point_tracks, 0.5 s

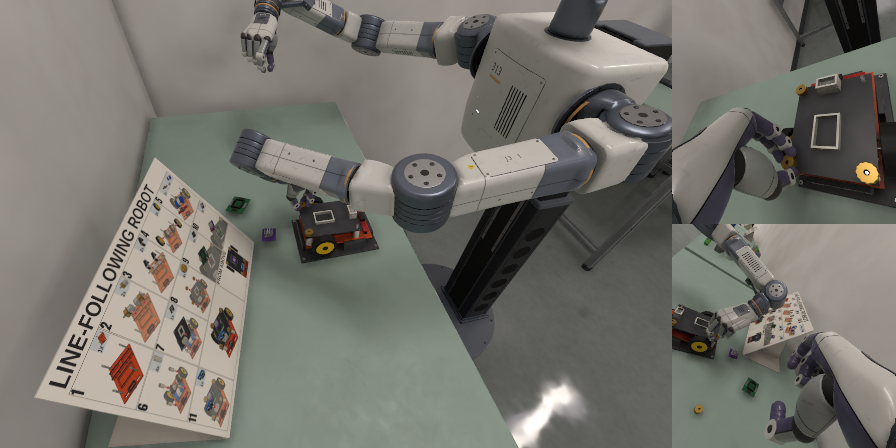R -177 -382 847, -8 88 46, -10 45 -89, 27, tips 17 18 106, 16 76 107, 6 44 74, -10 40 66, -22 39 59. L -84 -51 819, -5 67 74, -67 53 -52, 10, tips 15 -34 124, 24 -58 126, 6 -60 125, -10 -43 56, -22 -42 51. Base. Camera 657, 4 -68 -73
0: (264.6, 18.0, 0.792)
1: (268.0, 72.6, 0.868)
2: (262.7, 73.5, 0.826)
3: (0.017, 0.018, 0.106)
4: (0.016, 0.076, 0.107)
5: (0.006, 0.044, 0.074)
6: (-0.010, 0.040, 0.066)
7: (-0.022, 0.039, 0.059)
10: (299.2, 163.3, 0.730)
11: (296.4, 205.5, 0.811)
12: (305.2, 199.4, 0.827)
13: (0.015, -0.034, 0.124)
14: (0.024, -0.058, 0.126)
15: (0.006, -0.060, 0.125)
16: (-0.010, -0.043, 0.056)
17: (-0.022, -0.042, 0.051)
base: (0.000, 0.000, 0.000)

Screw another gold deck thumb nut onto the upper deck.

0: (264.4, 18.3, 0.792)
1: (267.8, 72.8, 0.868)
2: (262.5, 73.7, 0.826)
6: (-0.010, 0.040, 0.065)
7: (-0.021, 0.039, 0.059)
10: (298.8, 162.9, 0.731)
11: (297.0, 203.5, 0.816)
12: (304.3, 200.9, 0.823)
13: (0.015, -0.048, 0.119)
14: (0.022, -0.049, 0.122)
15: (0.006, -0.054, 0.122)
